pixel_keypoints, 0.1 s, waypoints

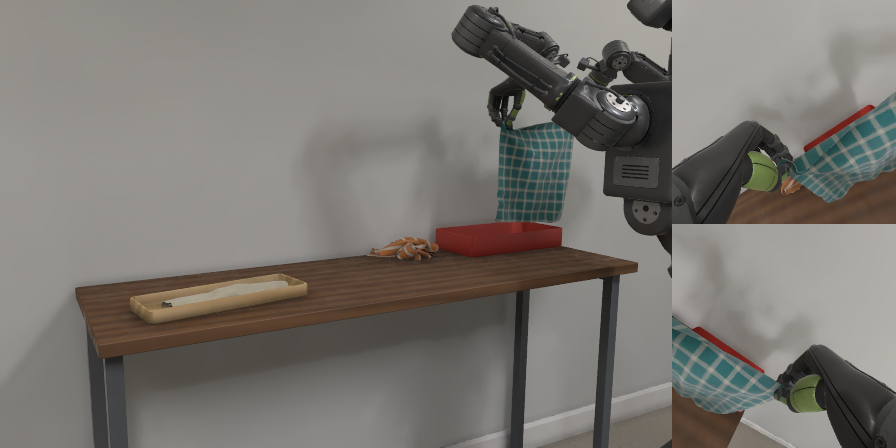R 681 -288 1813, -5 96 26, -46 -25 85, 0, tips 15 41 125, 22 51 126, 4 49 126, -13 47 122, -27 49 109. L 463 -273 1696, -5 96 27, 47 26 -85, 0, tips 15 -45 122, 21 -57 125, 4 -56 125, -12 -51 121, -28 -53 110. Base. Camera 376, 0 -99 -16

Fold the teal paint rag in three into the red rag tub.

R736287506733351505727350505t503525489i498483493m501493497r500500500l500500500 L671283506t502485494i499512495m501505498r500499500l500500500 B500500500
